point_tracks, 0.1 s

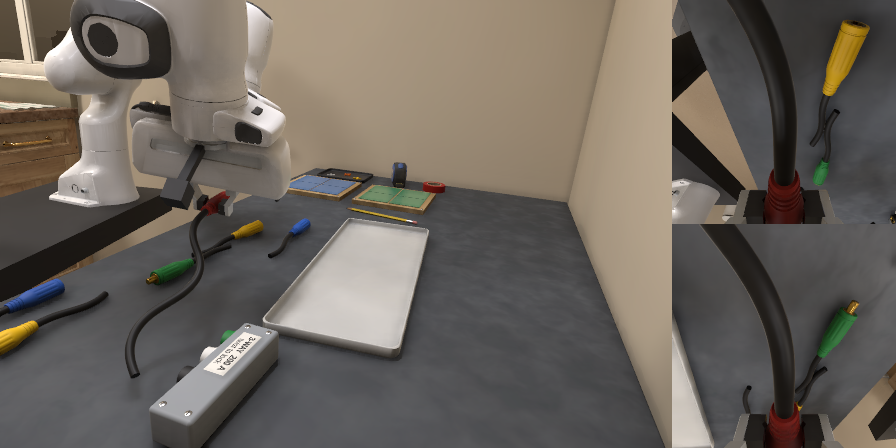R -166 -28 601, -12 82 55, -98 -20 8, 21. L -216 -101 792, -27 96 9, 89 28 -37, 21. Camera 307, 5 -94 -32
0: (209.2, 117.4, 0.534)
1: (226.7, 205.2, 0.599)
2: (198.0, 199.5, 0.602)
10: (230.3, 100.2, 0.781)
11: (222.9, 169.2, 0.785)
12: (205.0, 163.9, 0.799)

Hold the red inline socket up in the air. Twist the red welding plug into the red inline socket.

0: (228.4, 92.8, 0.531)
1: (231.8, 182.0, 0.596)
2: (217.2, 178.8, 0.596)
10: (241.2, 83.1, 0.772)
11: (229.7, 151.9, 0.779)
12: (219.6, 149.2, 0.783)
